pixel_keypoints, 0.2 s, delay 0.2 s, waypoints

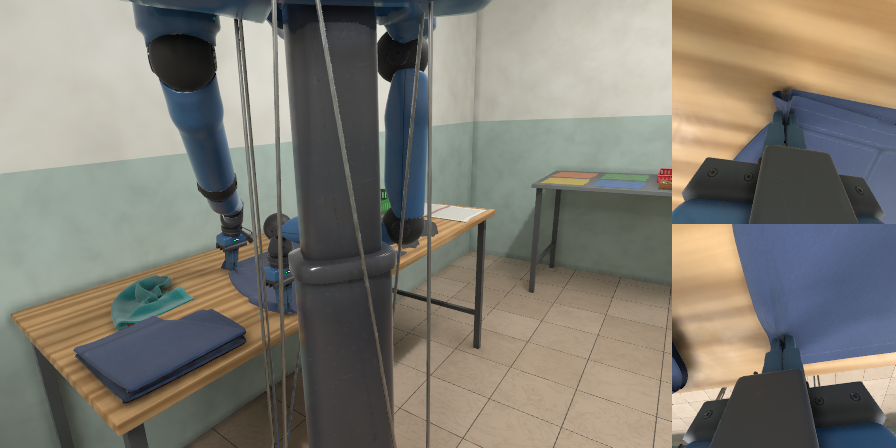R -138 224 1096, 5 97 26, 64 -23 74, 6. L -368 146 1430, -10 93 37, 64 -23 74, 7. Base. Camera 505, -5 -97 -26

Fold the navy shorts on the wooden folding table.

R446561503445627500454619505 L397515502398560499394562505 B500499500
